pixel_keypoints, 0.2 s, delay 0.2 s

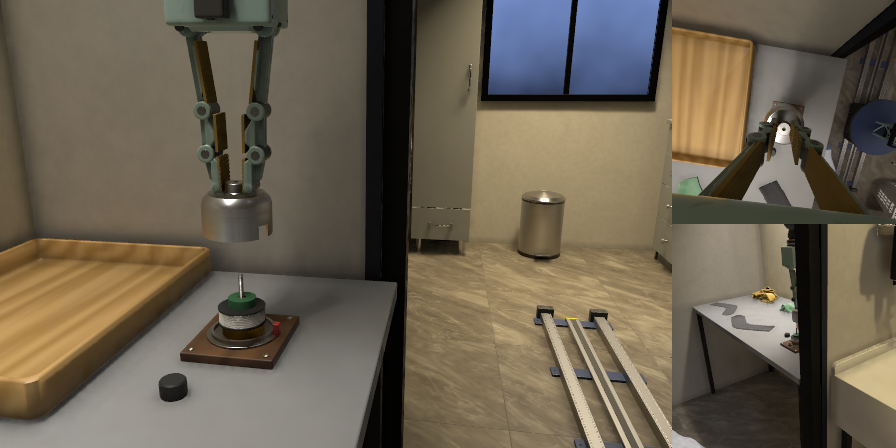R -121 -64 686, 0 96 28, 99 5 -16, 25. Base. Camera 1108, -1 -96 -26

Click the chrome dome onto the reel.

R395332478386489466415486488 B500500500
